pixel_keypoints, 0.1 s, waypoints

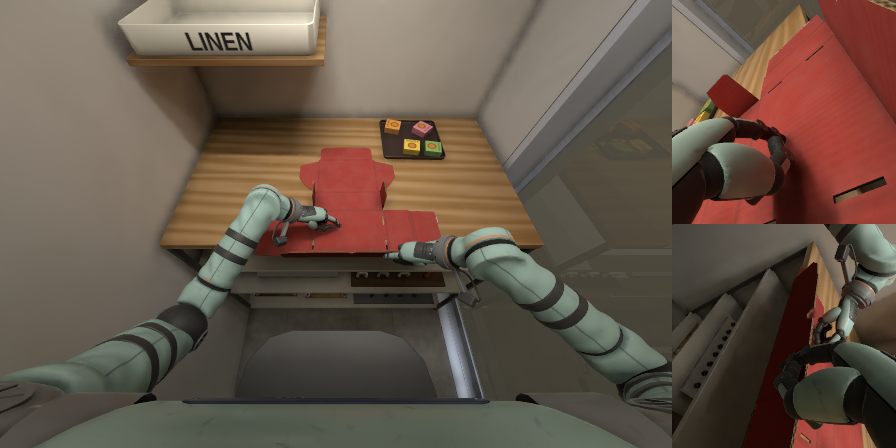R 171 83 556, 9 27 96, -95 -26 16, 0, tips 27 66 79, 24 89 103, 5 34 53. L -43 15 666, 14 50 86, -92 38 -8, 0, tips 28 -66 79, 24 -92 102, 4 -34 54. Base. Head 0 52. Camera 1390, 0 -54 -84

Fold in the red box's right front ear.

R604547518590566508582562509t499501500i500503499m500500500 L476476512480511509486508510t500500501i498519504m500500500 B501500500 E502499
